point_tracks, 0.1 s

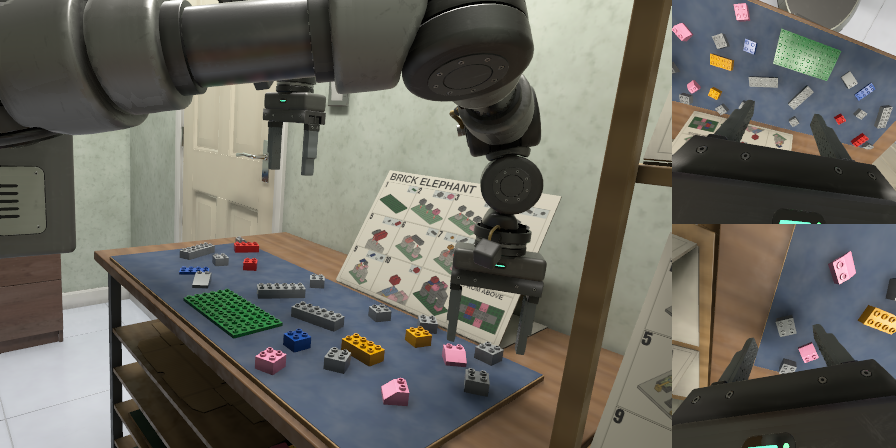R 202 152 623, -8 98 19, -96 -13 26, 78. L -79 -101 802, -8 98 20, -71 -19 68, 79. Base. Camera 1127, 8 -98 -19
0: (498.2, 249.9, 0.600)
1: (523.3, 343.2, 0.611)
2: (447.8, 329.0, 0.636)
10: (293.8, 93.1, 0.778)
11: (271.8, 161.5, 0.836)
12: (308.4, 167.8, 0.768)
base: (0.000, 0.000, 0.000)

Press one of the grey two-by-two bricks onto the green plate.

0: (495.6, 264.3, 0.604)
1: (509.4, 354.5, 0.618)
2: (456.0, 344.3, 0.635)
10: (302.2, 113.5, 0.821)
11: (283.6, 178.3, 0.865)
12: (312.5, 183.3, 0.825)
